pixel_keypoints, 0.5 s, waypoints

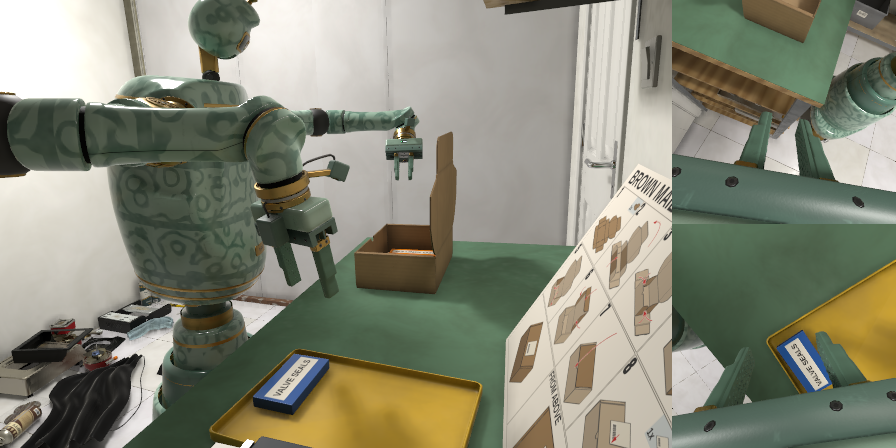R -35 79 641, 23 90 38, 71 11 -69, 66. L 201 -144 1378, -9 88 -46, -98 1 19, 27. Base. Camera 349, -6 -97 -23

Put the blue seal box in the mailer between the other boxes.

R411539341405662347466675377 L567378500 B500500500
